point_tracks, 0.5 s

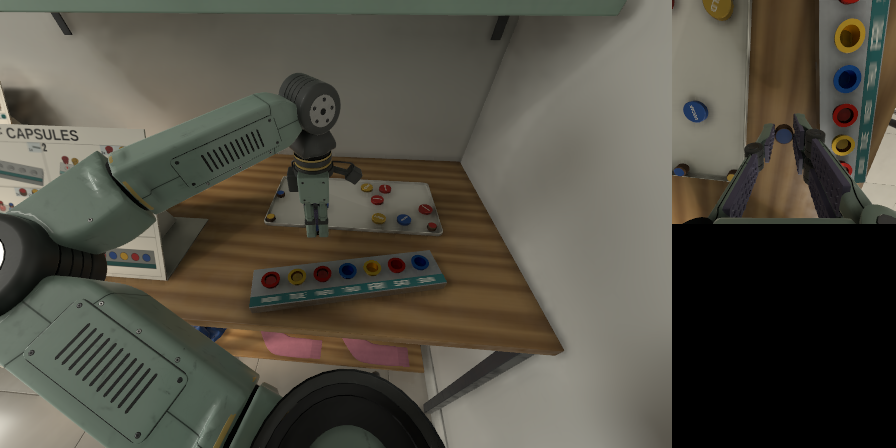R -40 1 520, -1 71 71, 4 71 -70, 22. Base. Head 6 45. Camera 1247, 0 -71 -70
0: (313.4, 176.7, 0.435)
1: (316.8, 216.7, 0.535)
2: (316.5, 230.6, 0.505)
base: (0.000, 0.000, 0.000)
head: (0.106, 0.777)

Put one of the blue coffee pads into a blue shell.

0: (349.7, 205.8, 0.386)
1: (346.4, 248.6, 0.477)
2: (348.1, 256.8, 0.463)
